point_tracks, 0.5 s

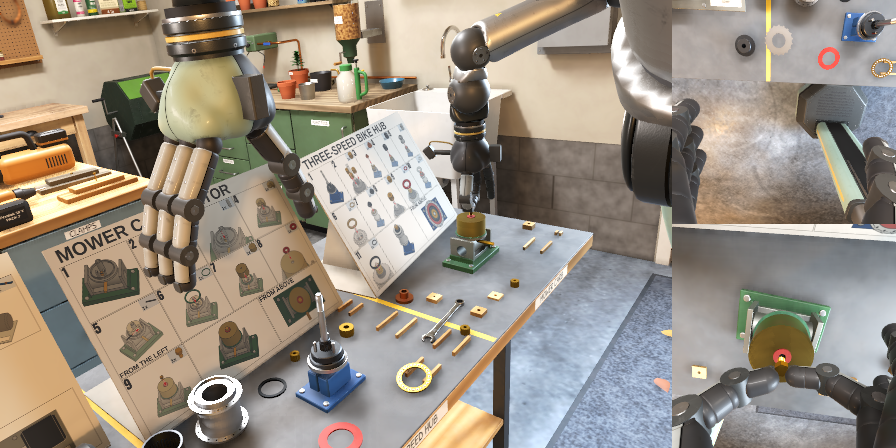R 276 -33 1088, 12 91 39, 42 -40 81, 4, tips 0 -13 129, 23 82 143, 0 9 131, -23 82 143. L -81 6 464, 11 92 38, 68 -35 65, 126, tips 0 76 145, 23 -74 147, 0 -74 147, -23 -74 147. Base. Camera 535, -11 -92 -39
0: (469.4, 149.9, 1.042)
1: (469.7, 209.2, 1.078)
2: (472.3, 204.7, 1.098)
3: (0.000, -0.013, 0.129)
4: (0.023, 0.082, 0.143)
5: (0.000, 0.009, 0.131)
6: (-0.023, 0.082, 0.143)
10: (214.9, 88.9, 0.418)
11: (302.5, 202.2, 0.511)
12: (167.6, 262.7, 0.416)
13: (0.000, 0.076, 0.145)
14: (0.023, -0.074, 0.147)
15: (0.000, -0.074, 0.147)
16: (-0.023, -0.074, 0.147)
base: (0.000, 0.000, 0.000)

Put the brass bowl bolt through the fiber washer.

0: (469.3, 153.2, 1.046)
1: (469.9, 212.0, 1.083)
2: (472.0, 208.3, 1.100)
3: (0.000, -0.010, 0.128)
5: (0.000, 0.004, 0.128)
10: (215.0, 88.9, 0.418)
11: (302.5, 202.2, 0.511)
12: (167.6, 262.7, 0.416)
